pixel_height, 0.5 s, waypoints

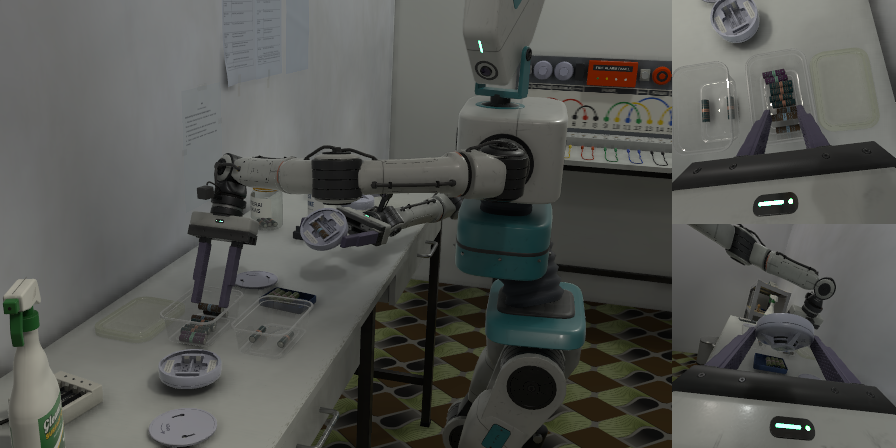R -14 524 1604, -58 -15 -80, -78 -17 60, 102. L -234 599 1402, -15 89 -43, -95 -1 31, 48. Base. Camera 648, 0 30 95, 100 -2 0

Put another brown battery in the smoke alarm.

R325231124500500500490 L226266106521464506490 B500500500
